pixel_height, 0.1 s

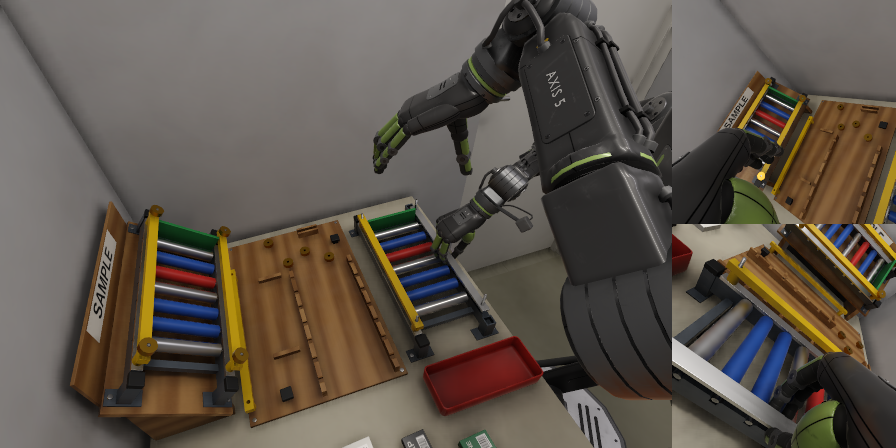R 234 721 611, -8 100 1, -96 -7 -28, 12, tips 16 32 124, 25 60 125, 7 60 125, -10 43 56, -22 42 51. L 107 322 452, 0 100 0, 95 0 -31, 96, tips 15 12 123, 21 -106 124, 4 -106 125, -13 -107 122, -28 -104 102. Base. Camera 782, -5 70 72, 100 6 0

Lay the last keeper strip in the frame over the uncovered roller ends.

R447255058500500500488t503525490i497488496m499489495r500500500l500500500 L423161460500500500500 B500500500
